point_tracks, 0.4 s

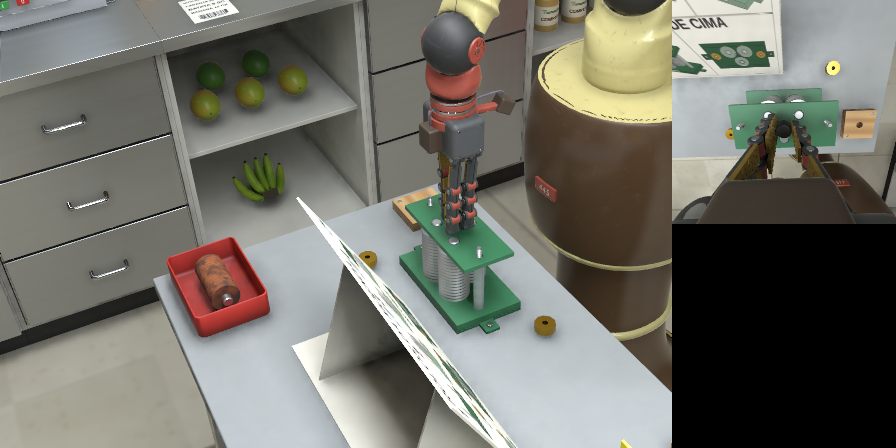R 177 -16 1360, 8 80 59, -41 -52 75, 22. Base. Camera 968, -9 -79 -60
0: (452.3, 144.2, 1.289)
1: (459.9, 219.6, 1.344)
2: (445.8, 205.4, 1.376)
base: (0.000, 0.000, 0.000)

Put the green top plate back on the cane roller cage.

0: (452.7, 146.0, 1.291)
1: (458.4, 219.1, 1.351)
2: (448.2, 208.8, 1.374)
